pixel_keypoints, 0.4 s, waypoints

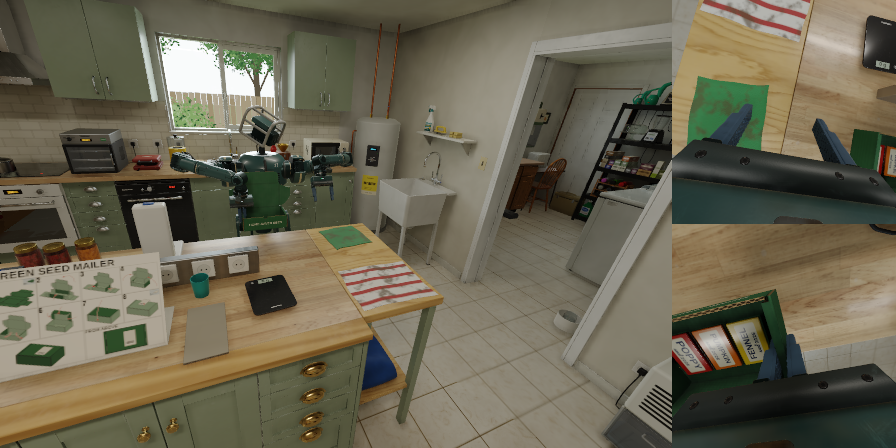R -475 -25 1425, -7 90 42, -92 10 -38, 9. L -65 -135 1503, 13 99 -5, -92 10 -38, 85. Base. Camera 770, 6 -91 -42

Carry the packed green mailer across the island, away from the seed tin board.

R412472541415503537412504542 L484428500 B500500500
